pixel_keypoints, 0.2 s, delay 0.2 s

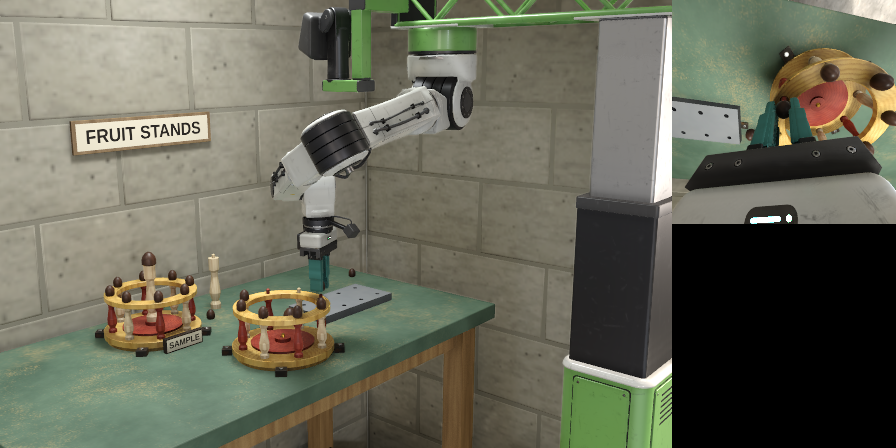R -37 133 1668, 1 98 21, -40 20 -90, 19. Base. Camera 625, -1 -98 -21

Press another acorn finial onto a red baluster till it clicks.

R482526503485602498481606508 B500500500
